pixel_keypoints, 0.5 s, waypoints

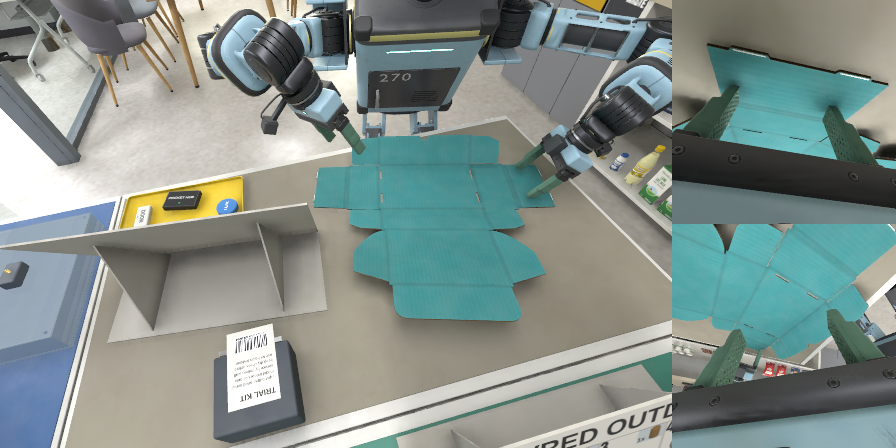R 14 -167 639, 52 45 73, -59 -42 69, 87. L 462 -109 772, -44 52 73, -8 79 -61, 89. Base. Camera 587, -7 -62 -78

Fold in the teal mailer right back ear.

R443387571492440571488436487 L736383508695461506682410510 B500500500
